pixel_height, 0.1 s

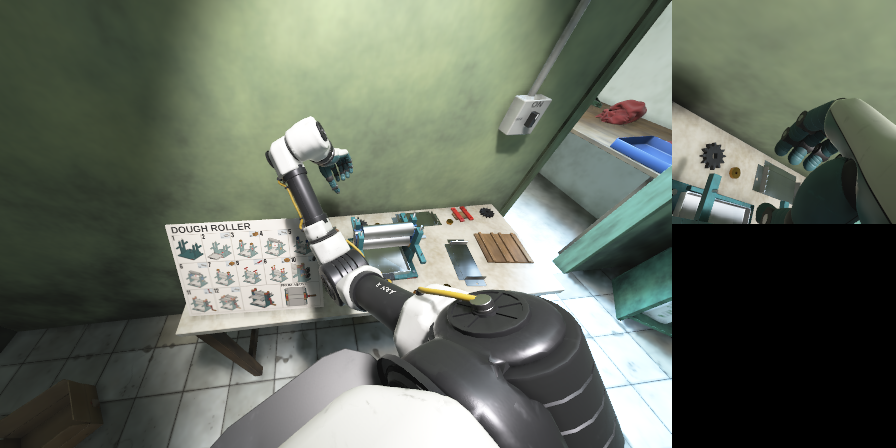R 6 418 557, 34 94 -4, 12 0 99, 44, tips 15 17 124, 21 76 125, 4 76 125, -12 78 122, -27 79 109. Base. Head -34 47. Camera 720, 0 73 68, 100 0 0

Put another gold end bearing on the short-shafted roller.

R337182302500500500501t500500500i500501500r500500500l500500500 B530555512 E501500
